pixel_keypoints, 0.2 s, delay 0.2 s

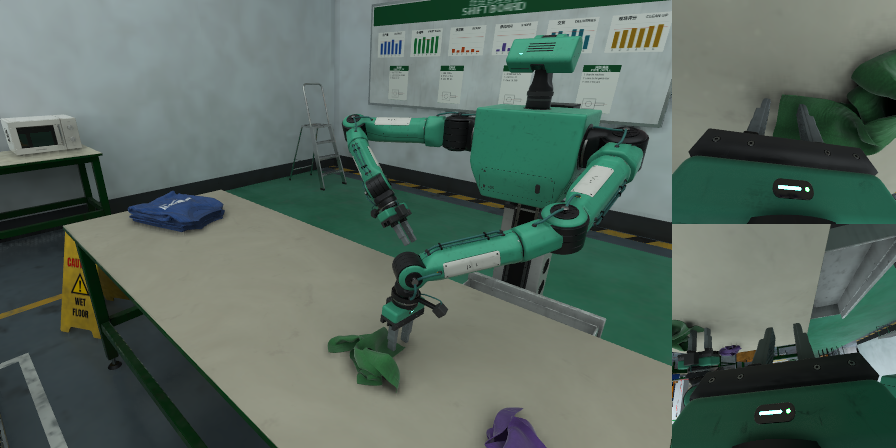R 242 53 1272, 48 86 -15, 70 -27 66, 28. L 160 298 981, -6 91 41, -76 23 -61, 40. Base. Camera 1459, 0 -93 -37

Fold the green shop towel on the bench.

R554476500568526500576519500 L567619503 B500500500
